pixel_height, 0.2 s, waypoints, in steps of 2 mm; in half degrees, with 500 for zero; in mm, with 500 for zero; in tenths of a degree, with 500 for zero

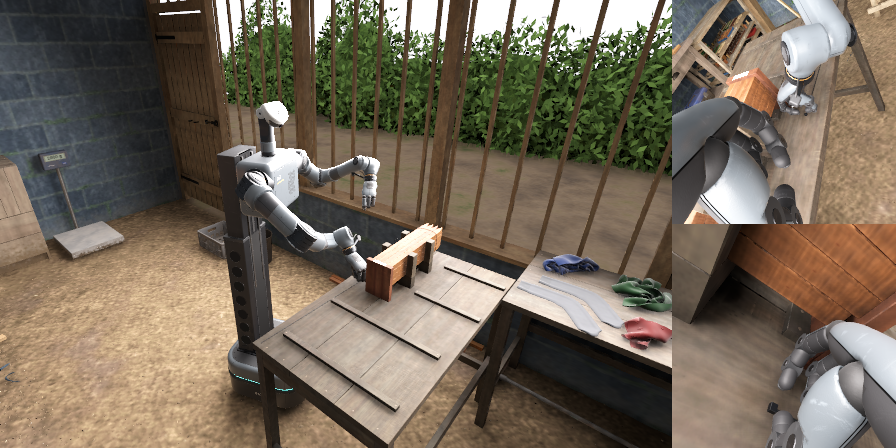R 115 1005 1464, 0 100 0, 63 0 -78, 9, tips 17 29 108, 26 64 109, 6 44 75, -13 41 67. L 152 776 1757, -1 100 0, 5 0 100, 6, tips 17 -30 107, 25 -62 109, 6 -44 75, -13 -41 66. Base. Camera 1815, 0 44 90, 100 0 0

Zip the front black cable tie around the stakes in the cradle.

R360280402500499500499t500500500i501500500m500499499r500500500 L365208519501500500501t499500500i500499500m500500500r500500500 B500500499
